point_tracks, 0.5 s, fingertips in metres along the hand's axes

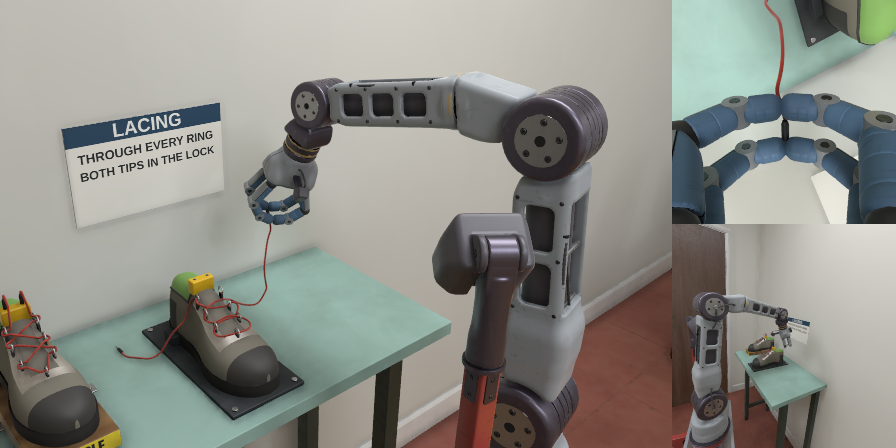R -123 -14 1206, -40 71 57, -88 -14 -45, 0, tips 19 -8 130, 18 5 130, -18 8 131, -18 -6 131. Base. Camera 697, 2 -91 -41
0: (291.3, 164.7, 1.137)
1: (272.4, 216.0, 1.210)
2: (262.2, 214.5, 1.201)
3 thumb: (0.019, -0.008, 0.130)
4 index: (0.018, 0.005, 0.130)
5 middle: (-0.018, 0.008, 0.131)
6 ring: (-0.018, -0.006, 0.131)
base: (0.000, 0.000, 0.000)

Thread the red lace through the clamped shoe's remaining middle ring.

0: (278.5, 227.5, 1.165)
1: (281.1, 285.8, 1.219)
2: (271.7, 288.4, 1.208)
3 thumb: (0.019, -0.007, 0.129)
4 index: (0.018, 0.003, 0.129)
5 middle: (-0.018, 0.004, 0.129)
6 ring: (-0.018, -0.002, 0.129)
